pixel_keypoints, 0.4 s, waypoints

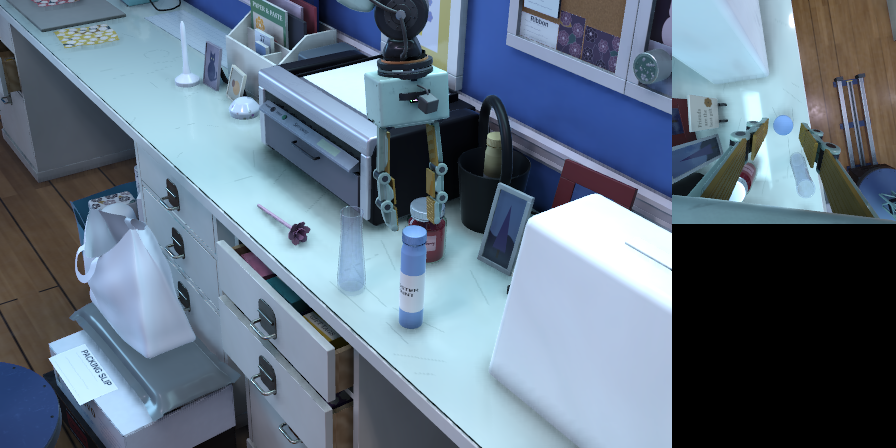R 130 -21 1569, 8 93 35, -96 17 -23, 62. Base. Camera 1763, -1 -86 -51

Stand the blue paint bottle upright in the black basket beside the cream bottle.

R551372534586465515548481509
